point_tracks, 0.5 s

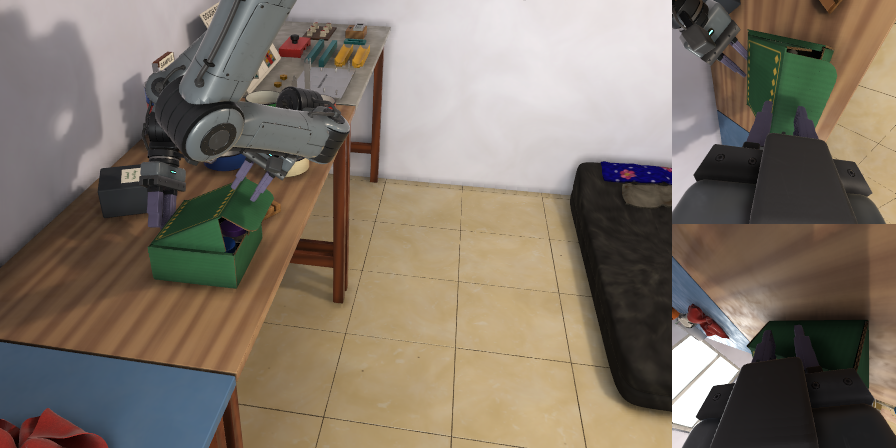R -371 -3 1340, -2 99 -11, 40 11 91, 30. L -175 -72 1246, -53 65 54, 83 54 16, 33. Base. Camera 775, 0 -85 -53
0: (162.9, 166.0, 1.354)
1: (152.2, 220.3, 1.318)
2: (167.4, 223.0, 1.363)
10: (275.4, 142.6, 1.182)
11: (257.5, 193.9, 1.251)
12: (234.5, 179.1, 1.242)
base: (0.000, 0.000, 0.000)

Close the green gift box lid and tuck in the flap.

0: (162.9, 165.8, 1.354)
1: (152.2, 220.1, 1.318)
2: (167.4, 222.8, 1.363)
10: (277.2, 154.1, 1.188)
11: (257.9, 205.5, 1.256)
12: (228.5, 183.6, 1.241)
